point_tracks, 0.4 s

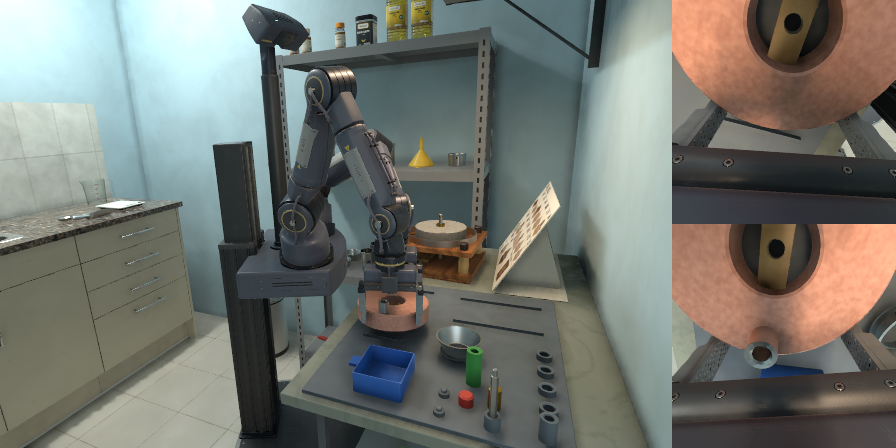R 123 211 881, 4 98 21, 98 0 -19, 110. L 152 178 1023, 5 95 29, -98 -1 20, 110. Base. Camera 503, -5 -97 -25
0: (389.1, 266.1, 0.855)
1: (361.0, 315.8, 0.894)
2: (419.5, 318.4, 0.869)
10: (393.1, 248.1, 0.988)
11: (368.6, 290.3, 1.036)
12: (419.1, 292.4, 1.010)
base: (0.000, 0.000, 0.000)

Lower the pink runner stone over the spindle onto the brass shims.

0: (398.9, 238.5, 0.907)
1: (372.2, 285.8, 0.950)
2: (427.5, 287.7, 0.923)
10: (401.4, 225.2, 1.018)
11: (377.2, 267.8, 1.062)
12: (426.7, 269.4, 1.034)
